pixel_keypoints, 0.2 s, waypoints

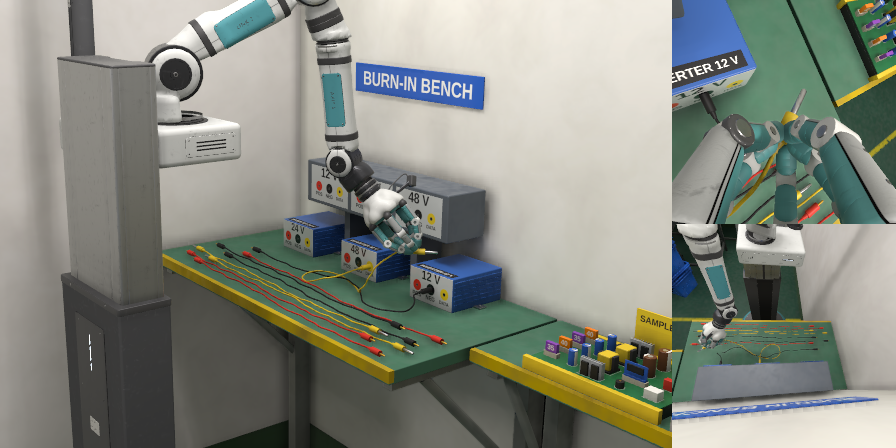R 176 50 2101, 63 78 -2, -52 40 -75, 7, tips 0 -11 146, 10 -3 146, 6 9 146, -6 11 147, -12 -6 146. Base. Camera 752, 1 -97 -25

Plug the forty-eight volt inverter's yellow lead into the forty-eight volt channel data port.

R540463501575518506572524508t500503498i494502497m497496497r503492496l506504497 B500500500
